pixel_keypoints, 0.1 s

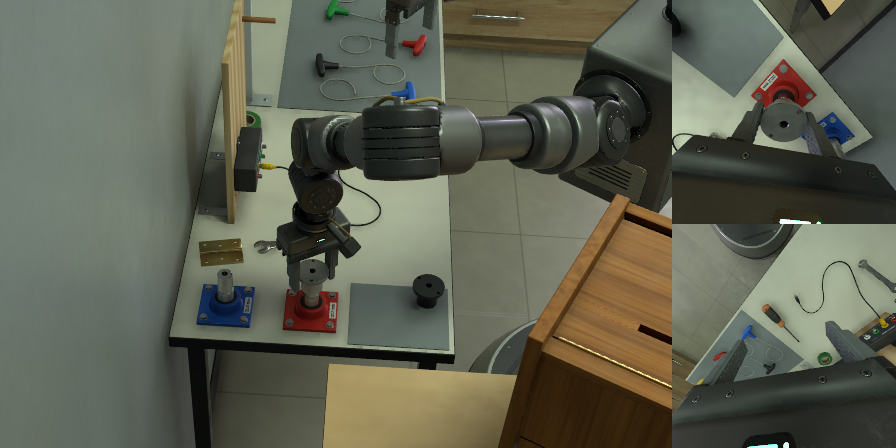R 135 -339 2025, -4 73 69, -59 54 -60, 110. L -39 88 1851, -4 72 69, -88 30 -37, 55. Camera 1425, 4 -73 -69

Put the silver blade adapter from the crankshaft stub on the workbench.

R579138500 L477484491458572493493555491
